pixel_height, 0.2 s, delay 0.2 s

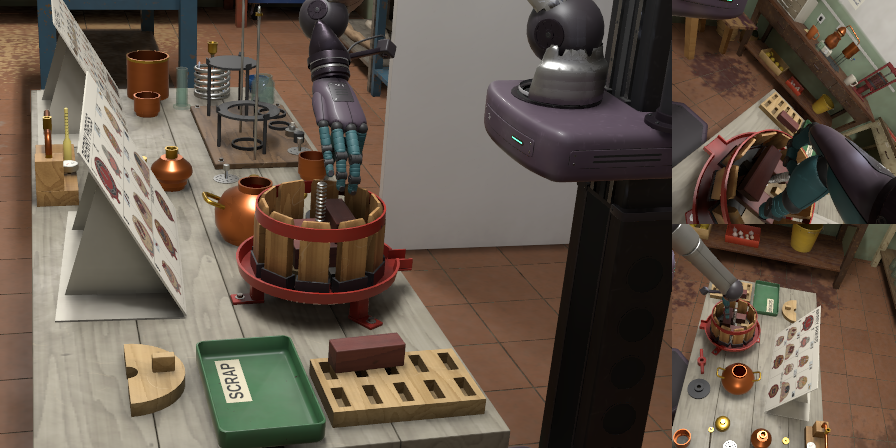R 43 591 1609, -7 100 -1, 36 2 -93, 67, tips 17 -7 124, 19 32 78, 4 118 123, -13 114 119, -29 107 101. Base. Camera 799, 2 39 92, 100 -6 0

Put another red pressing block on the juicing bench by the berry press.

R338204151500500500501t500500501i500500500m500500500r500500500l500502500 B500500500
